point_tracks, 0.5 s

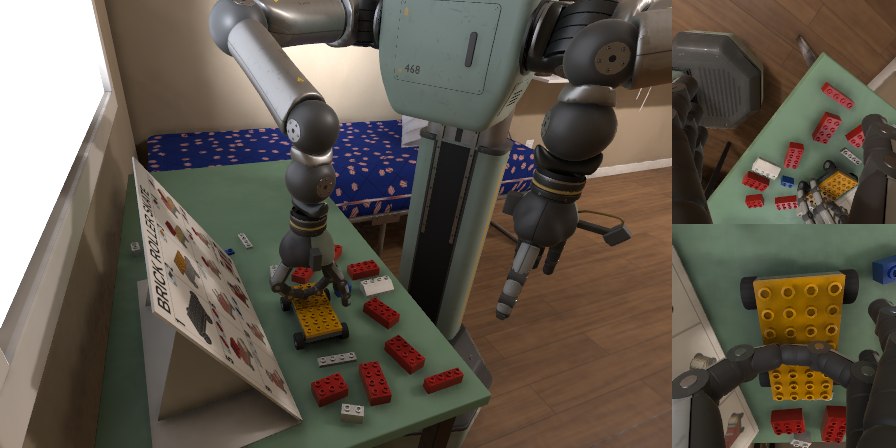R -58 133 717, -8 86 50, 94 -10 34, 0, tips 0 -9 128, 23 73 147, 0 3 130, -23 73 147. L 276 86 591, -5 86 51, -62 37 -69, 126, tips 0 76 145, 23 -74 147, 0 -74 147, -23 -74 147. Base. Camera 530, 5 -86 -50
0: (306.1, 240.6, 0.657)
1: (297.7, 297.5, 0.714)
2: (308.3, 295.6, 0.720)
3: (0.000, -0.009, 0.128)
4: (0.023, 0.073, 0.147)
5: (0.000, 0.003, 0.130)
6: (-0.023, 0.073, 0.147)
10: (545.9, 210.2, 0.530)
11: (504.0, 306.1, 0.541)
12: (533.5, 259.4, 0.642)
13: (0.000, 0.076, 0.145)
14: (0.023, -0.074, 0.147)
15: (0.000, -0.074, 0.147)
16: (-0.023, -0.074, 0.147)
base: (0.000, 0.000, 0.000)

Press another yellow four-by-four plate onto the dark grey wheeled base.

0: (305.8, 248.8, 0.665)
1: (297.4, 304.6, 0.721)
2: (308.0, 302.7, 0.728)
3: (0.000, -0.008, 0.127)
4: (0.023, 0.089, 0.139)
5: (0.000, 0.001, 0.127)
6: (-0.023, 0.089, 0.139)
10: (546.0, 210.5, 0.531)
11: (504.1, 306.3, 0.541)
12: (533.6, 259.5, 0.642)
